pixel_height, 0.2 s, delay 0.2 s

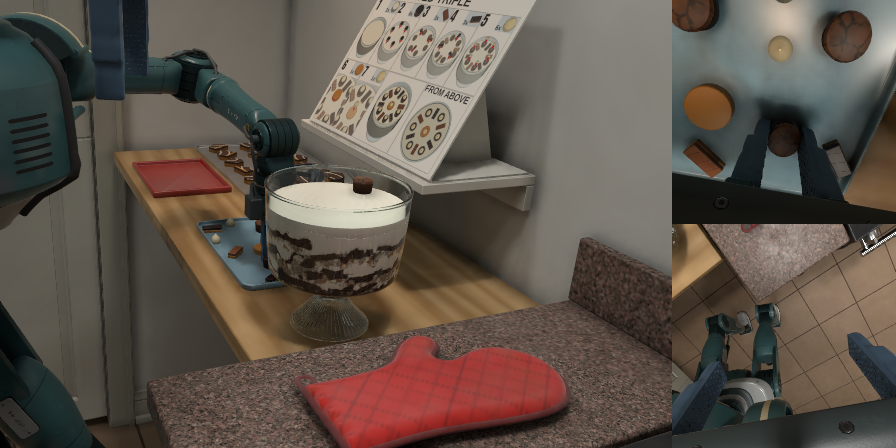R -171 92 582, 0 100 1, 10 1 -99, 110. L -78 467 1072, 0 100 0, 44 0 -90, 26. Camera 487, 2 35 94, 100 -7 0

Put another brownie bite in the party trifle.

L270250033500500500498
